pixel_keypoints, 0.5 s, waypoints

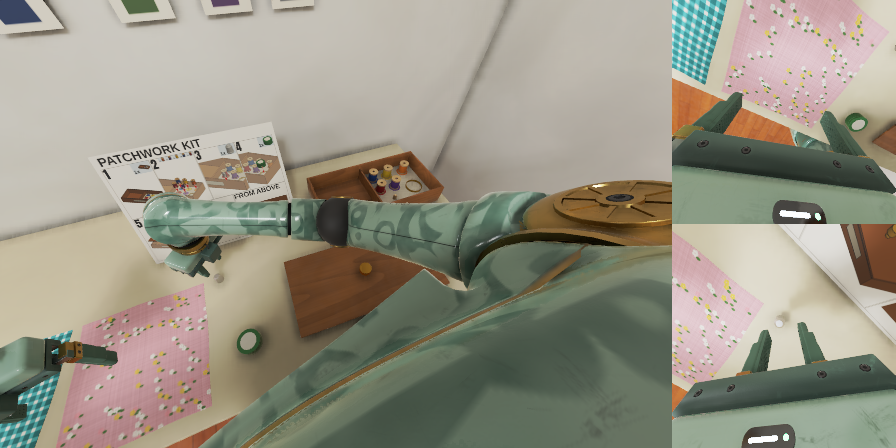R -312 100 556, -16 53 83, 29 -78 55, 38. L -428 252 352, 0 58 81, 81 -47 34, 110. Base. Head -36 54. Camera 592, 0 -58 -81

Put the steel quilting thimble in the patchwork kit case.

R350531490362579492376547492 L134736500 B500500500
